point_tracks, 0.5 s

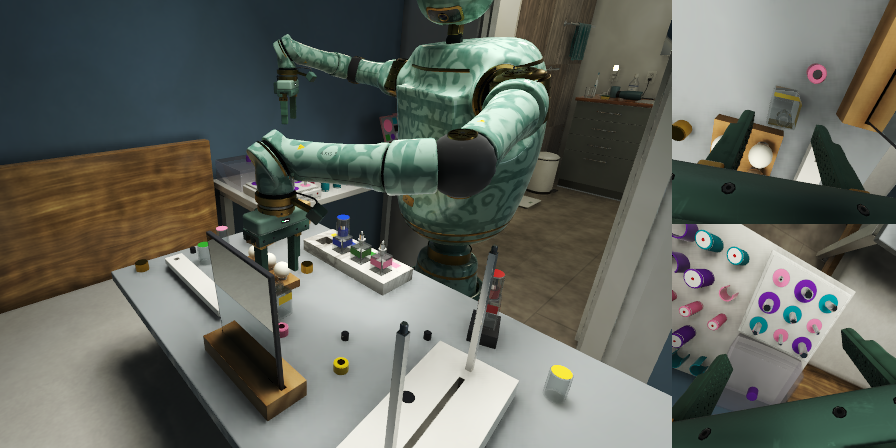R -158 -359 1339, -1 91 40, -13 40 -91, 110. L -105 84 730, -3 91 41, -70 28 -66, 58. Base. Camera 1275, 2 -91 -41
0: (287.0, 78.9, 1.291)
1: (292.5, 113.7, 1.398)
2: (283.5, 119.8, 1.280)
10: (275.6, 208.4, 0.681)
11: (260.4, 276.7, 0.704)
12: (294.0, 261.7, 0.756)
base: (0.000, 0.000, 0.000)

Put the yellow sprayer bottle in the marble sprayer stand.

0: (286.9, 78.9, 1.291)
1: (292.5, 113.8, 1.398)
2: (283.4, 119.8, 1.280)
10: (276.7, 235.4, 0.703)
11: (261.9, 300.7, 0.726)
12: (294.4, 284.6, 0.778)
